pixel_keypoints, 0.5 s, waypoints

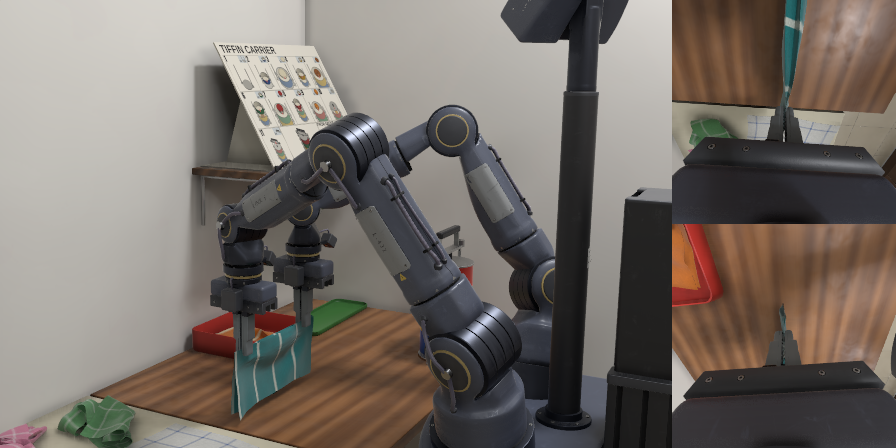R -64 186 1682, -1 98 18, 87 10 -48, 2. L -161 217 1515, -1 98 18, 87 10 -48, 2. Base. Camera 625, 1 -98 -18

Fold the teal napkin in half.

R493556484489647483495648485 L435591481439692482431690481 B500500500
